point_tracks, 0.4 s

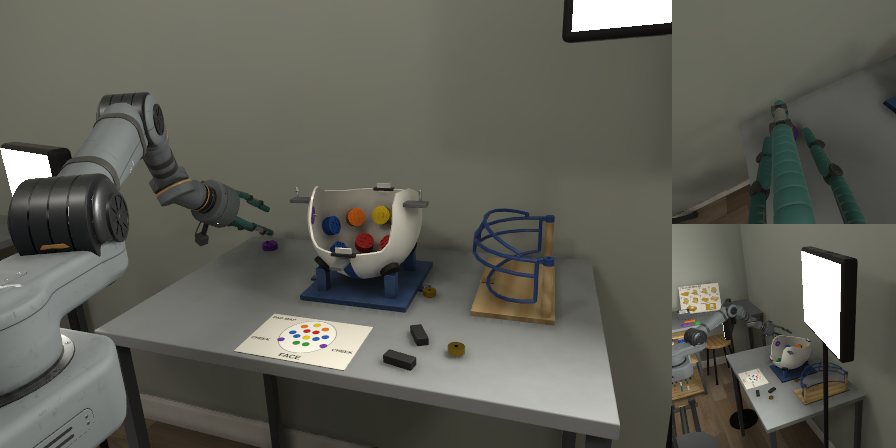R -194 -4 1300, 50 25 83, 85 -35 -40, 61. Base. Camera 437, -7 -96 -29
0: (228.3, 208.7, 1.201)
1: (247.5, 227.1, 1.316)
2: (272.2, 216.0, 1.284)
base: (0.000, 0.000, 0.000)

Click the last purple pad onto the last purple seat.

0: (231.3, 214.7, 1.211)
1: (250.3, 232.3, 1.327)
2: (274.6, 220.0, 1.295)
